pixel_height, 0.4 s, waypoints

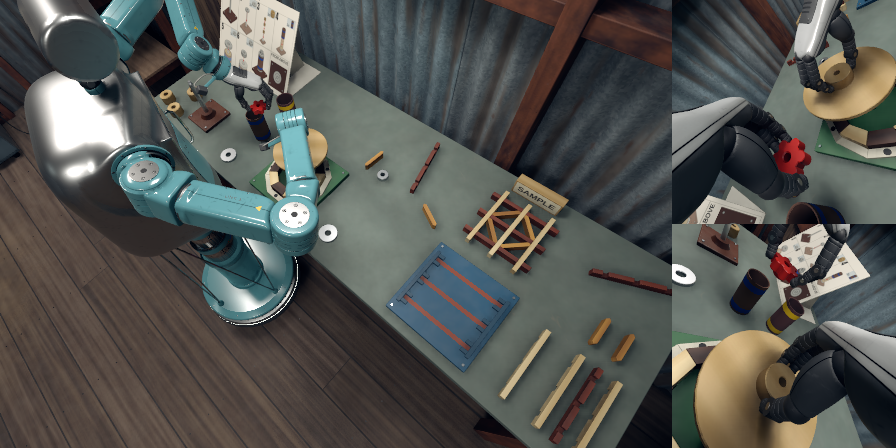R -208 824 694, 1 100 1, -18 0 98, 40, tips 15 18 124, 21 73 125, 4 73 125. L -328 772 815, 0 100 -1, -99 0 -11, 40, tips 15 -18 124, 21 -76 126, 4 -69 125. Base. Camera 967, -10 88 46, 99 12 0

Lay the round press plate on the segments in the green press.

R290157120499488501486t501519496i499487497m500493498 L257105194501500500486t502481496i499515497m500504499 B500500500
